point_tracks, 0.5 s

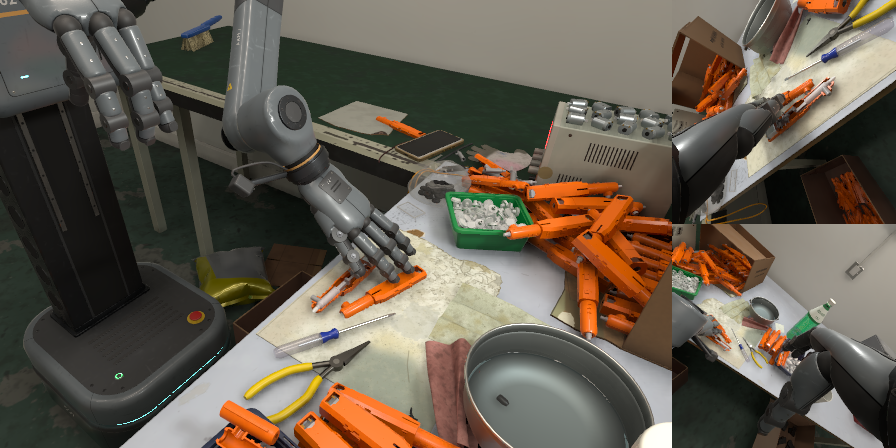R -204 -108 417, -2 82 57, 82 34 -46, 96, tips 17 -13 122, 29 106 123, 6 107 125, -18 107 121. L 5 41 688, 0 63 78, -87 -39 31, 29, tips 59 -103 74, 33 -143 96, 6 -154 101, -22 -144 97. Camera 1192, 2 -82 -57
0: (71.8, -45.9, 0.348)
1: (77.7, 92.2, 0.444)
2: (152.7, 120.9, 0.390)
3: (0.017, -0.013, 0.122)
4: (0.029, 0.106, 0.123)
5: (0.006, 0.107, 0.125)
6: (-0.018, 0.107, 0.121)
10: (338.7, 196.1, 0.595)
11: (324.1, 243.2, 0.696)
12: (352.3, 256.5, 0.681)
13: (0.059, -0.103, 0.074)
14: (0.033, -0.143, 0.096)
15: (0.006, -0.154, 0.101)
16: (-0.022, -0.144, 0.097)

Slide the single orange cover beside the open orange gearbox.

0: (72.0, -46.2, 0.348)
1: (77.9, 92.0, 0.444)
2: (152.8, 120.6, 0.390)
10: (359.2, 182.5, 0.626)
11: (336.8, 231.4, 0.722)
12: (365.9, 239.7, 0.716)
13: (0.058, -0.103, 0.074)
14: (0.033, -0.142, 0.097)
15: (0.006, -0.152, 0.102)
16: (-0.022, -0.143, 0.098)
